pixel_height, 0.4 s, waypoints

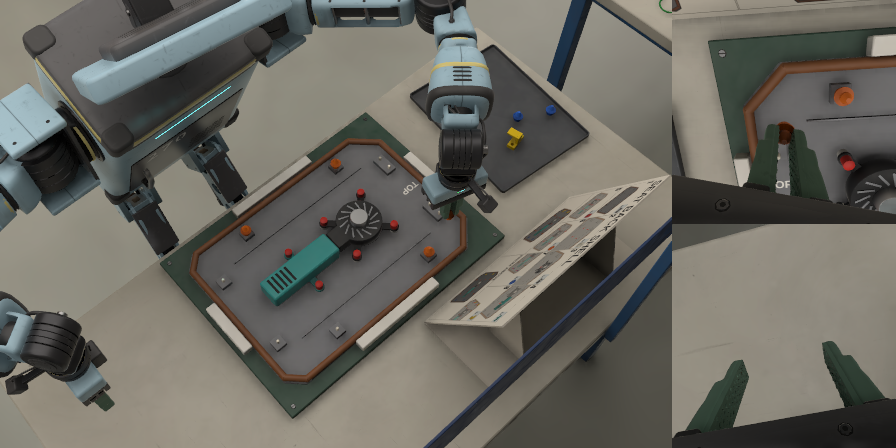R -445 1301 416, 0 100 0, -66 0 75, 70. L 182 1353 779, 0 100 0, -91 0 -41, 11. Base. Camera 1438, -2 87 49, 100 3 0

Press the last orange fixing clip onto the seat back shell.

R093385136 L394260084500500500489 B500500500
